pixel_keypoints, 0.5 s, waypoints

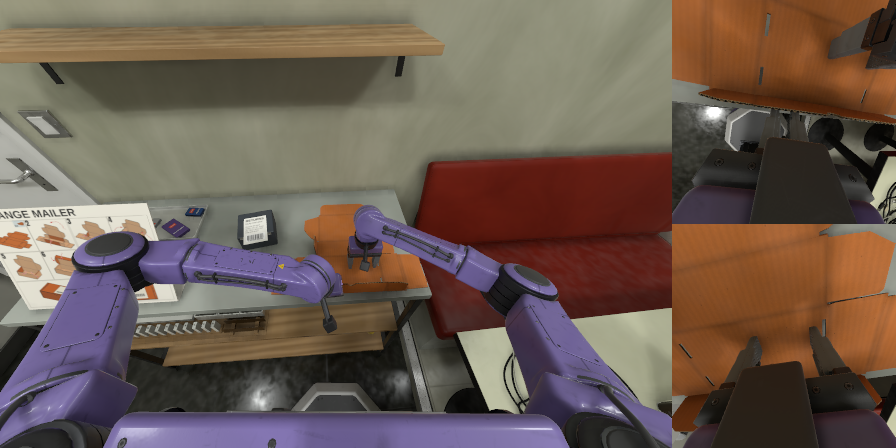R 87 129 742, 0 65 76, 100 -4 3, 70. L -19 193 633, 13 41 90, 99 -14 -8, 14. Base. Camera 662, 0 -65 -76

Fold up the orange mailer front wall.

R529527510511559508539558509 L483558580498583548489584549 B501500500
